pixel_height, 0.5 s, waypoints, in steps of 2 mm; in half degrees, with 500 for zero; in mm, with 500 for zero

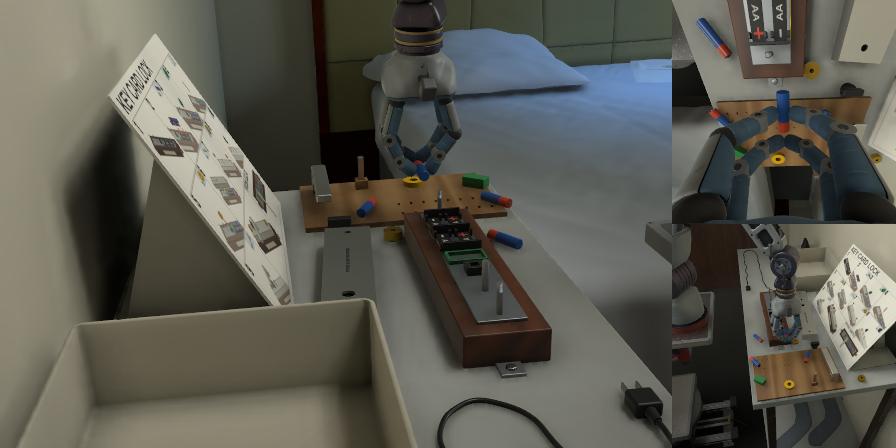R 93 313 1045, -1 99 11, -100 0 -8, 9, tips 18 -12 146, 18 12 146, -18 6 144, -18 -6 144. Camera 1205, -2 36 93, 100 5 0

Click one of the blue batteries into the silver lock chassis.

R453178451501500500491t500507497i500491497m500496498r500504498
